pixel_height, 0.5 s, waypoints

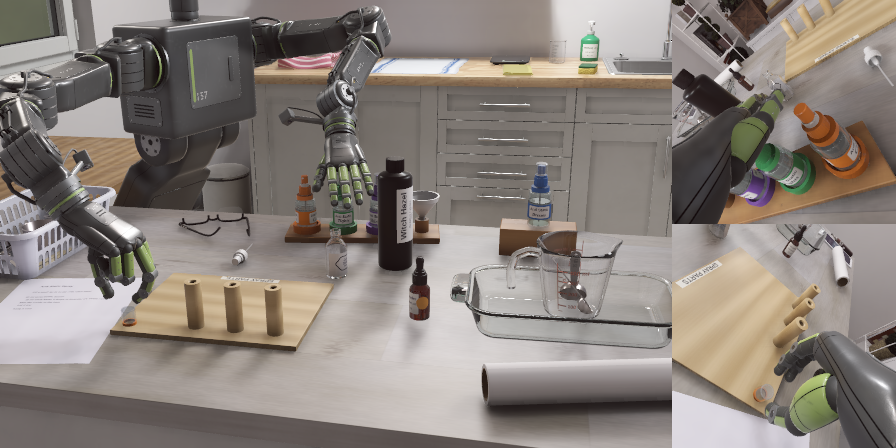R -318 450 1041, 0 100 0, 98 0 -20, 32, tips 15 23 125, 24 71 126, 7 71 125, -10 40 66, -21 39 59. L -9 453 1427, 2 99 -14, -8 15 99, 29, tips 56 -104 74, 27 -143 97, 5 -153 102, -17 -145 97, -40 -122 85. Base. Camera 512, -1 32 95, 100 3 0

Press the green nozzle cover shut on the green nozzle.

R123290062500500500501t500500500i500500500m500501500r500500500l500500500 L337210049500500500499t501500500m500501500r500500501 B500500500
